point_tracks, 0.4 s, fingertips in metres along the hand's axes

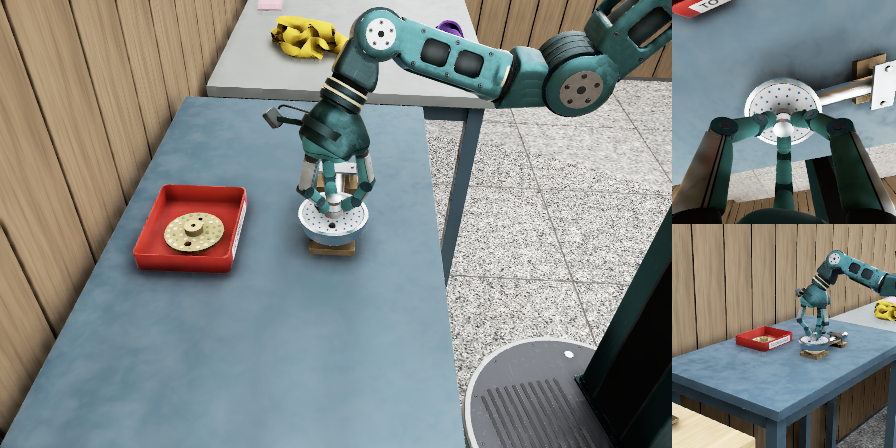R -3 -37 848, -1 76 65, 76 -42 50, 21, tips 0 -19 152, 16 9 152, -17 10 152. Base. Camera 606, 2 -76 -65
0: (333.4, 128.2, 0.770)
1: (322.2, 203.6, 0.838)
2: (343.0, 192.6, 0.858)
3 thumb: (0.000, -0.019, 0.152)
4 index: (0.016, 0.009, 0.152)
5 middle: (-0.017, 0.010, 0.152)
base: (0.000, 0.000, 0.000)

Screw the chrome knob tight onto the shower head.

0: (334.0, 127.3, 0.769)
1: (319.1, 201.8, 0.838)
2: (346.0, 193.2, 0.856)
3 thumb: (0.000, -0.022, 0.152)
4 index: (0.018, 0.011, 0.152)
5 middle: (-0.019, 0.011, 0.152)
